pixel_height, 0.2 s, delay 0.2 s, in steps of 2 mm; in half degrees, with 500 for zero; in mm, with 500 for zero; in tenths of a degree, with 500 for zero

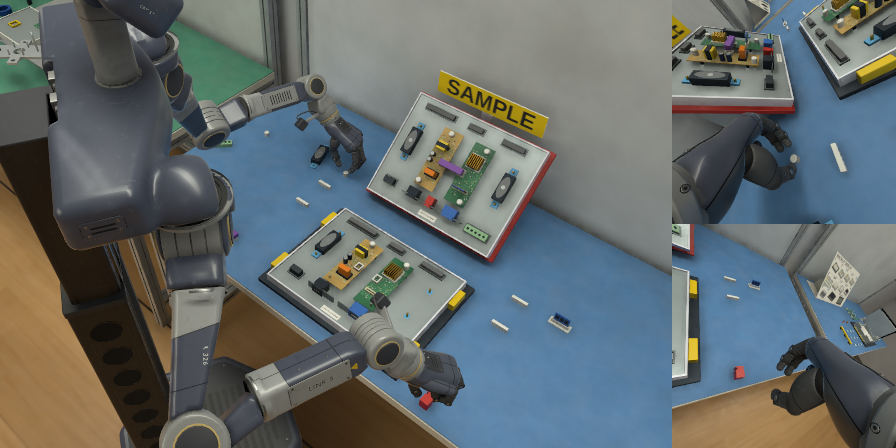R 178 1025 553, 0 100 0, 99 0 14, 28, tips 15 25 124, 24 68 125, 6 69 125, -10 41 66, -21 39 59. L 35 1139 1293, 0 100 0, -89 0 45, 25, tips 15 -27 124, 24 -67 125, 6 -67 125, -10 -40 66, -22 -39 59. Base. Camera 1978, 1 73 68, 100 -1 0

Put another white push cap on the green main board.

R429389477500500500501t500500500m500500500r500500500l501500500 L345170410500500500499t500501500i500500500m500500500r500500500l500500500 B500500500
